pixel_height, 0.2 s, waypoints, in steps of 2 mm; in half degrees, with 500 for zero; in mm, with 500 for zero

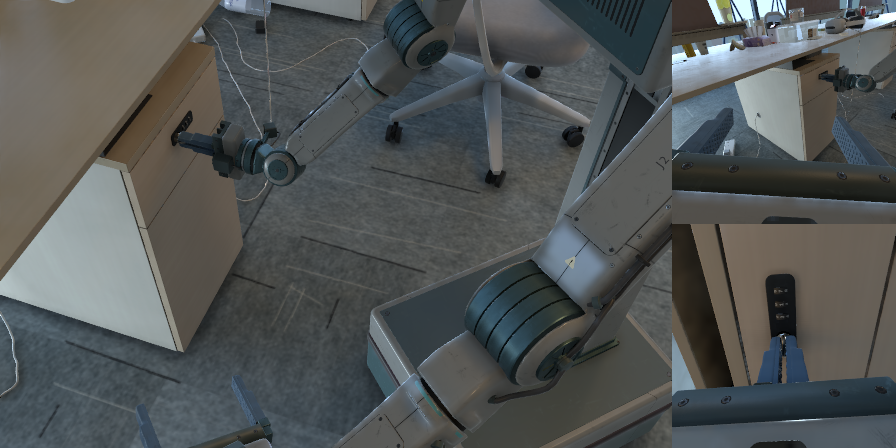R -292 1006 1062, -95 0 32, 1 100 3, 5. L -172 823 411, -47 11 88, 87 22 43, 110. Camera 1611, 0 77 64, 100 0 0

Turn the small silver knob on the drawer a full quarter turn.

R183139302541500486496 L190401394500500500500
